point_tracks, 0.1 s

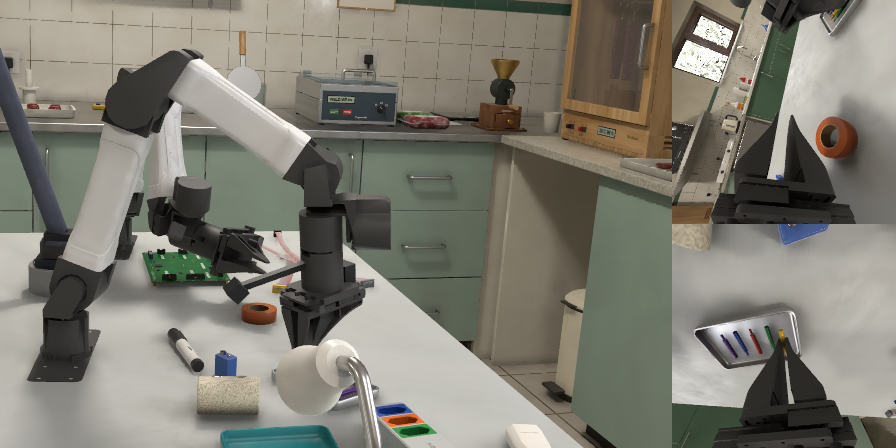R -49 178 1229, 2 96 29, -67 -20 71, 5. L -119 66 1446, 87 30 -39, -30 95 8, 15. Camera 1277, 6 -97 -22
0: (295.7, 271.5, 1.193)
1: (305.0, 358.2, 1.220)
2: (292.9, 352.4, 1.238)
10: (198.4, 241.4, 1.493)
11: (256.5, 275.4, 1.447)
12: (262.9, 254.4, 1.444)

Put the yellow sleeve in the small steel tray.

0: (295.0, 280.3, 1.196)
1: (304.1, 366.5, 1.223)
2: (292.7, 360.9, 1.240)
10: (198.4, 241.3, 1.493)
11: (256.6, 275.4, 1.447)
12: (263.0, 254.3, 1.444)
